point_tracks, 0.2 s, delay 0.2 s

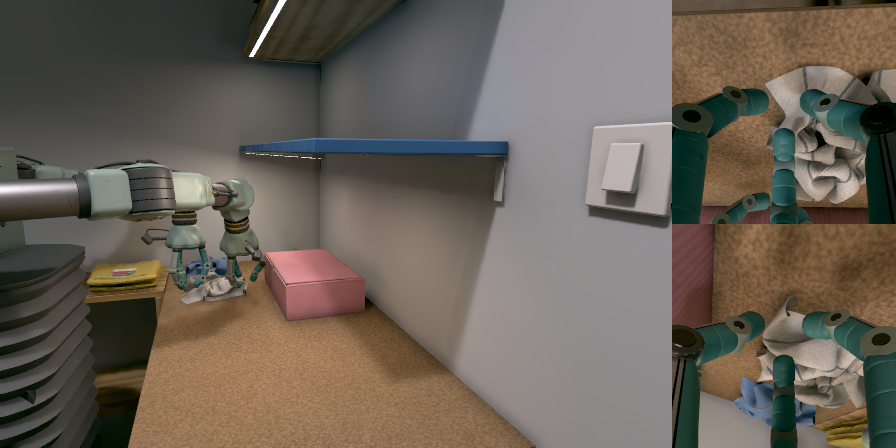R -244 140 1101, -2 87 49, -99 7 -15, 33, tips 0 -24 147, 21 12 147, -21 12 147. L -380 147 1072, 0 99 14, -72 -10 69, 28, tips 0 22 147, 19 -10 147, -19 -11 147. Base. Camera 385, 1 -99 -17
0: (237.5, 237.3, 1.042)
1: (252.2, 275.4, 1.105)
2: (231.7, 277.1, 1.097)
3: (0.000, -0.024, 0.147)
4: (0.021, 0.012, 0.147)
5: (-0.021, 0.012, 0.147)
10: (184.3, 234.3, 1.056)
11: (182.2, 278.9, 1.089)
12: (190.9, 282.5, 1.056)
13: (0.000, 0.022, 0.147)
14: (0.019, -0.010, 0.147)
15: (-0.019, -0.011, 0.147)
base: (0.000, 0.000, 0.000)

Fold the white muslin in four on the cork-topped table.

0: (237.8, 240.9, 1.046)
1: (252.4, 278.6, 1.110)
2: (232.0, 280.6, 1.101)
10: (184.6, 238.8, 1.058)
11: (182.3, 283.2, 1.090)
12: (191.4, 286.8, 1.058)
